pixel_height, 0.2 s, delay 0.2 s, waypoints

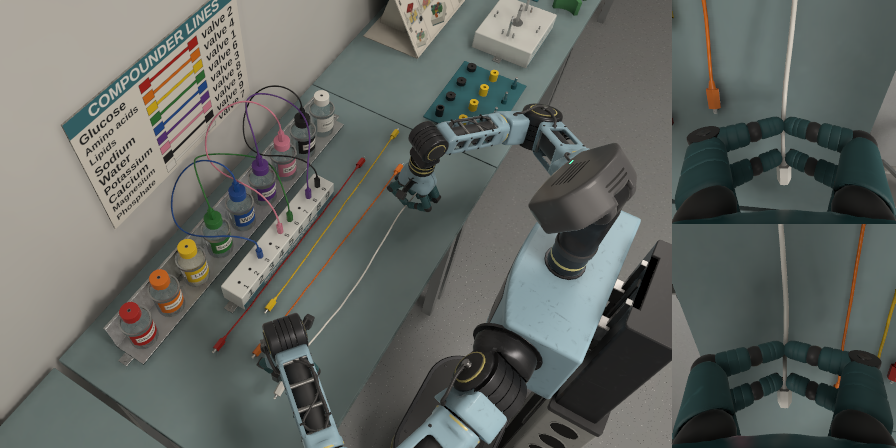R 194 1232 891, -6 100 -1, -82 -5 57, 0, tips 19 -6 109, 19 8 109, -19 9 109, -19 -9 109. L -83 1232 457, -1 100 6, 88 4 -47, 0, tips 19 7 109, 19 -7 109, -19 -9 109, -19 9 109. Base. Camera 1281, 1 83 56, 100 -1 0

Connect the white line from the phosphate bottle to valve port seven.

R403176099493522529500t500503498i500495497m500495497r500503498 L284340099529478508500t500496497i500507495m500507495r500493495 B500500500
